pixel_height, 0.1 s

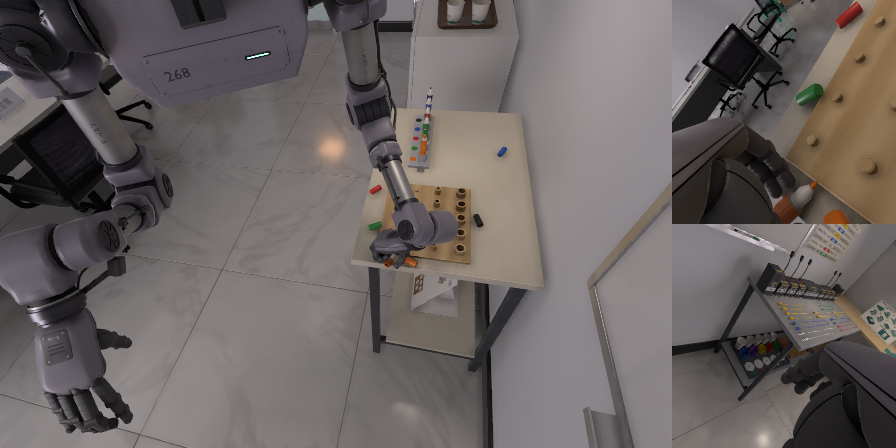R -385 541 166, 0 100 0, 28 0 -96, 96, tips 15 -12 123, 26 105 124, 5 106 125, -16 106 122, -40 102 103. L 63 833 547, -11 98 -14, 81 1 -59, 31, tips 15 -23 124, 23 -70 125, 5 -70 126, -11 -40 66, -27 -37 59. Base. Camera 849, -8 77 63, 100 10 0

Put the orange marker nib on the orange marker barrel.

R121378308 L388260015500500500496t500496500i500502500m500505499r500500500l500499499 B500500500
